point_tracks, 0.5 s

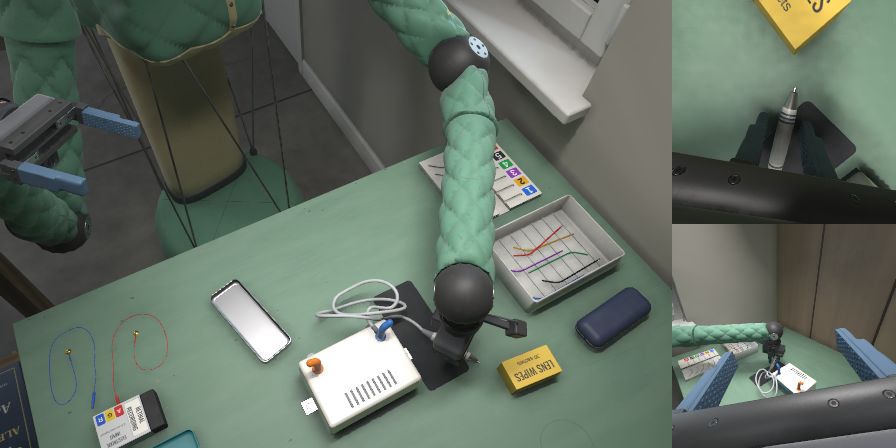R -278 -83 646, 96 26 -7, -23 65 -73, 110. L 216 219 949, 15 57 81, -52 74 -42, 34. Camera 927, 1 -55 -84
0: (11.8, 129.2, 0.655)
1: (131.1, 126.2, 0.693)
2: (72.0, 186.5, 0.599)
10: (460.0, 318.5, 0.852)
11: (451.0, 360.2, 0.938)
12: (463.9, 334.4, 0.961)

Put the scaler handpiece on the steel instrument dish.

0: (12.0, 129.2, 0.655)
1: (131.2, 126.2, 0.693)
2: (72.1, 186.4, 0.599)
10: (459.9, 318.0, 0.852)
11: (455.1, 351.6, 0.945)
12: (459.8, 342.0, 0.954)
